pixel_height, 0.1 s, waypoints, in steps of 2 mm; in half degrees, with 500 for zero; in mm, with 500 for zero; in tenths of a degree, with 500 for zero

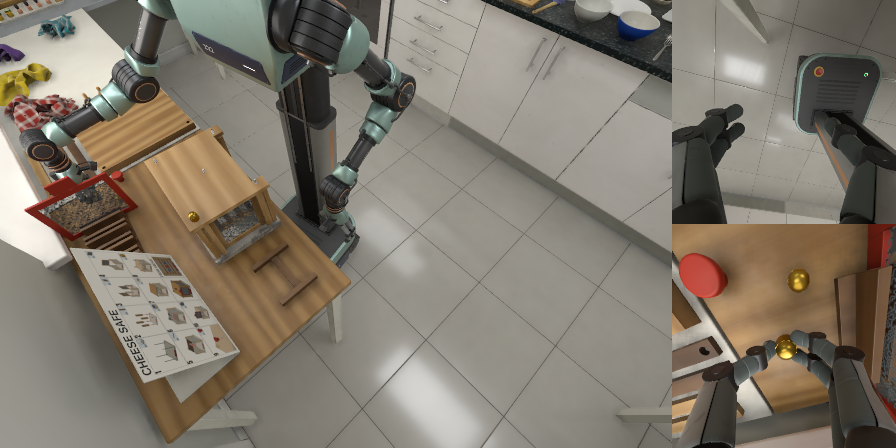R -840 890 652, 0 100 0, 42 0 -91, 13, tips 0 -15 145, 12 15 146, -12 15 146. L -18 1003 571, 0 100 0, -81 0 58, 90, tips 0 54 145, 12 -53 147, -12 -53 147. Base. Camera 1734, -2 86 51, 100 2 0

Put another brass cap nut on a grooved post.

R083186443500487500487t500510496i500492497m500491496 L335229366500500500499t500500501i500500500m500500500 B500500500
